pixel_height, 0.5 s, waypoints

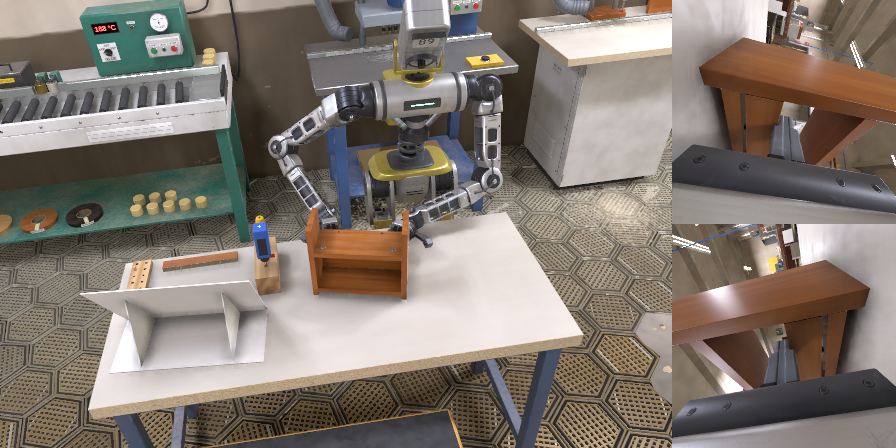R -72 1114 1276, 20 -5 -98, 0 100 -5, 0. L 82 1114 1253, -47 -3 -88, 1 -100 3, 0. Base. Camera 1194, -4 62 79, 100 7 0

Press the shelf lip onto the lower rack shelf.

R337260052505500500501 L387262054504500498500 B500500500
